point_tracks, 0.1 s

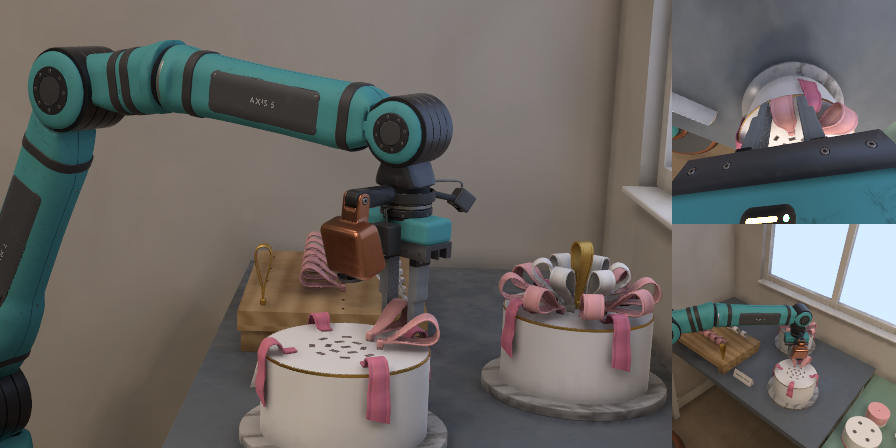R 82 106 1385, -2 98 20, 68 16 -71, 33. Base. Camera 521, 3 -98 -20
0: (405.1, 213.4, 1.360)
1: (386.2, 304.0, 1.404)
2: (417.4, 313.3, 1.366)
base: (0.000, 0.000, 0.000)

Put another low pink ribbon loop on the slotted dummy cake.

0: (405.5, 191.2, 1.356)
1: (386.3, 282.7, 1.399)
2: (417.9, 291.5, 1.362)
